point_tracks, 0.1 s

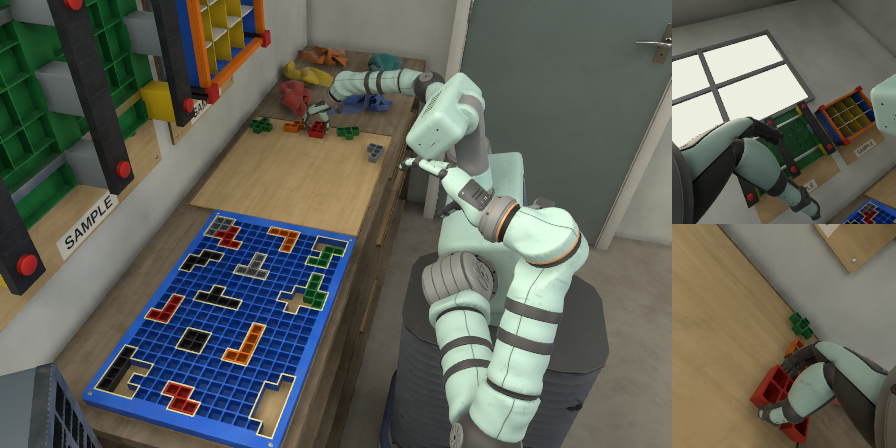R -66 -318 1792, -2 76 65, -96 -19 20, 47, tips 13 8 105, 18 67 105, 3 68 105. L 137 -53 803, -51 2 86, 58 75 33, 81, tips 13 10 103, 18 -89 104, 3 -90 105. Base. Camera 954, 2 -76 -65
0: (315.1, 96.5, 1.714)
1: (324.9, 130.5, 1.786)
2: (306.0, 127.5, 1.799)
3: (0.013, 0.008, 0.105)
4: (0.018, 0.067, 0.105)
5: (0.003, 0.068, 0.105)
10: (485.2, 181.2, 0.700)
11: (442.1, 213.2, 0.820)
12: (407.5, 162.0, 0.787)
13: (0.013, 0.010, 0.103)
14: (0.018, -0.089, 0.104)
15: (0.003, -0.090, 0.105)
base: (0.000, 0.000, 0.000)

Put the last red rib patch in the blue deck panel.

0: (315.1, 95.6, 1.713)
1: (322.6, 129.3, 1.786)
2: (308.3, 127.0, 1.796)
3: (0.014, 0.025, 0.103)
4: (0.018, 0.056, 0.104)
5: (0.003, 0.061, 0.104)
10: (485.2, 181.3, 0.700)
11: (442.2, 213.2, 0.820)
12: (407.6, 162.0, 0.787)
